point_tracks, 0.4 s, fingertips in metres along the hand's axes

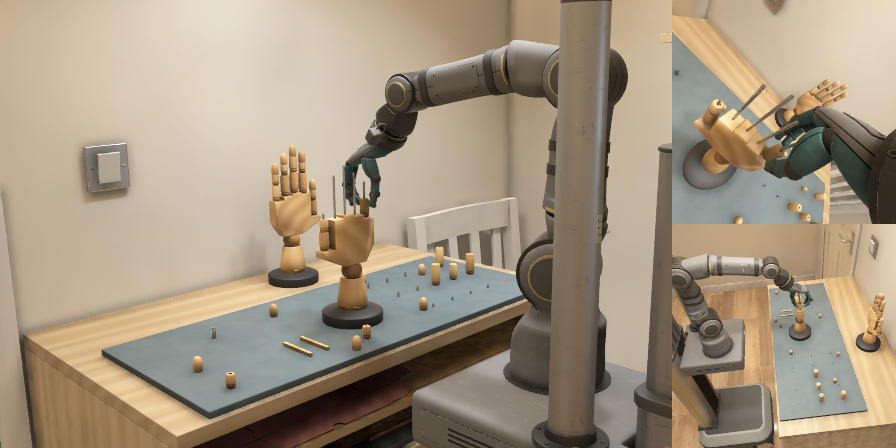R 49 -43 1369, 4 98 21, -66 -13 74, 29, tips 12 18 104, 20 60 106, 5 60 105. Base. Camera 474, -3 -98 -21
0: (360.2, 131.0, 1.344)
1: (372.3, 200.4, 1.350)
2: (353.3, 197.4, 1.387)
3 thumb: (0.012, 0.018, 0.104)
4 index: (0.020, 0.060, 0.106)
5 middle: (0.005, 0.060, 0.105)
base: (0.000, 0.000, 0.000)

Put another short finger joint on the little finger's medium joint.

0: (359.3, 100.1, 1.333)
1: (370.5, 170.4, 1.339)
2: (353.5, 167.9, 1.377)
3 thumb: (0.012, 0.019, 0.104)
5 middle: (0.005, 0.059, 0.105)
